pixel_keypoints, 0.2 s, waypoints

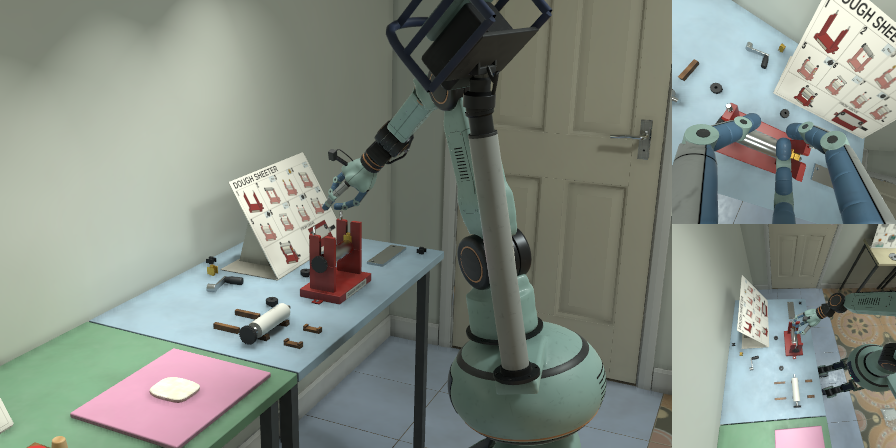R -4 -56 2167, -59 62 52, 48 -25 84, 25, tips 0 -38 146, 10 6 146, -10 5 146. Base. Camera 835, -1 -95 -30

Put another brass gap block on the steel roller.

R505422488473470488483464491t500500500i500500500m500500500
